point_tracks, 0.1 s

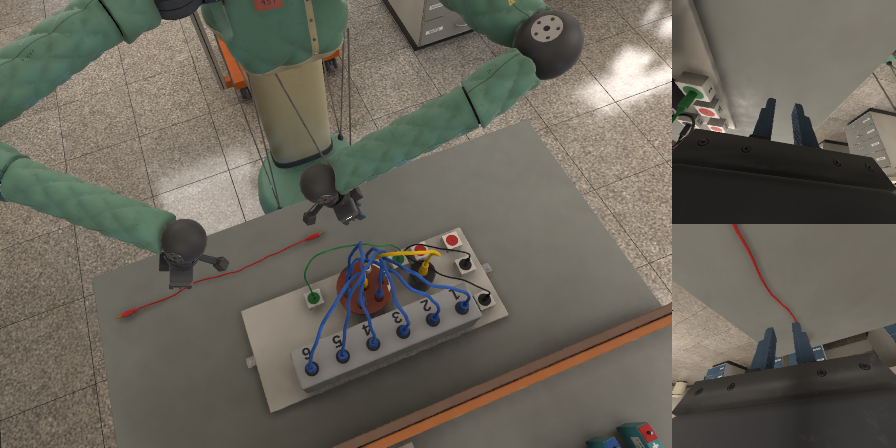R -373 126 1065, -34 45 83, 13 89 -43, 24. L 57 -35 1140, 44 25 86, -34 -84 42, 24. Base. Camera 1952, -6 -43 -90
0: (180.9, 256.7, 0.966)
1: (178.1, 267.5, 1.074)
2: (177.7, 284.9, 1.056)
10: (336.9, 195.0, 1.036)
11: (354.3, 202.1, 1.149)
12: (360.6, 216.6, 1.130)
base: (0.000, 0.000, 0.000)

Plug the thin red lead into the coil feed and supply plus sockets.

0: (162.6, 265.6, 0.970)
1: (155.7, 277.2, 1.072)
2: (156.2, 294.6, 1.053)
10: (314.8, 201.9, 1.033)
11: (337.6, 206.2, 1.143)
12: (343.8, 220.7, 1.125)
